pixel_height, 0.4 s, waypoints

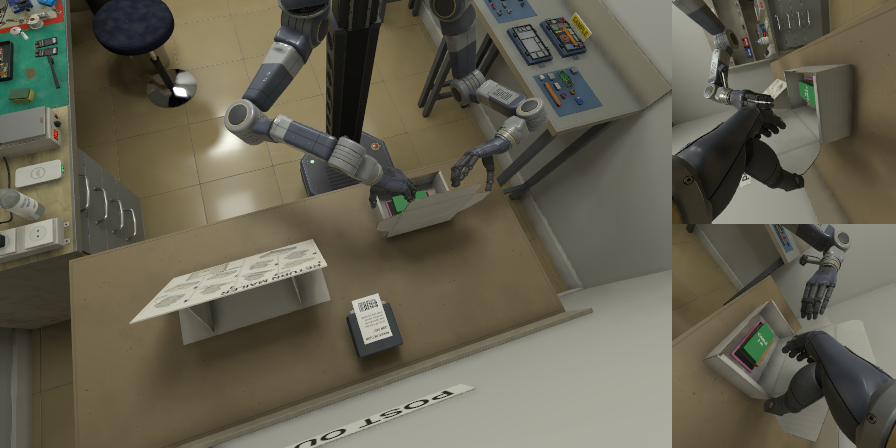R 176 837 389, 14 94 -30, 94 -3 35, 80, tips 15 -1 124, 21 94 126, 4 94 126, -12 95 122, -28 94 107. L 413 834 434, -13 50 -86, 99 0 -15, 80, tips 15 1 125, 21 -94 125, 4 -94 126, -13 -95 122, -27 -94 107. Base. Camera 983, 3 94 35, 100 -3 0

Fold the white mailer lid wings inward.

R382204147462472475499t500500500i500500500m500498500r500500500l500502500 L471184149501499500499t500500500i500500500m500500500r500500500l500498500 B500500500
